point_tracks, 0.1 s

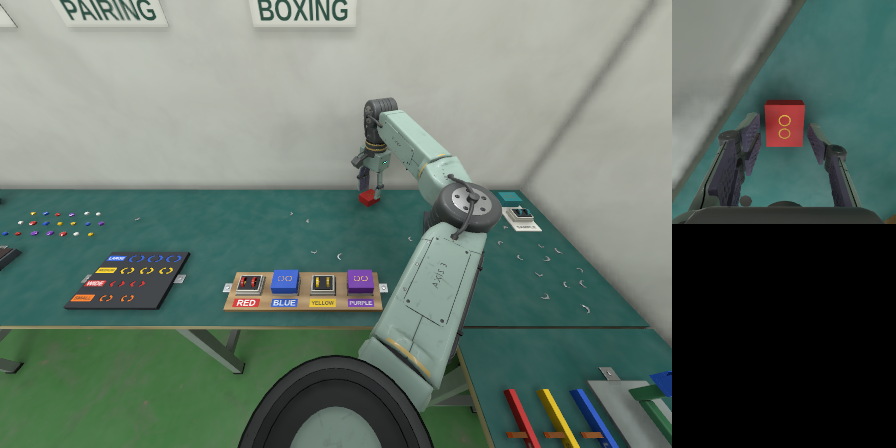R 117 -118 763, 0 71 71, 60 56 -57, 56. Base. Head 0 45. Camera 506, 0 -71 -71
0: (373.6, 155.9, 0.678)
1: (361.8, 183.1, 0.785)
2: (377.2, 193.8, 0.741)
base: (0.000, 0.000, 0.000)
head: (-0.002, 0.785)

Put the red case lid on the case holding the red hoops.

0: (373.1, 159.3, 0.686)
1: (361.5, 185.8, 0.793)
2: (376.8, 196.5, 0.749)
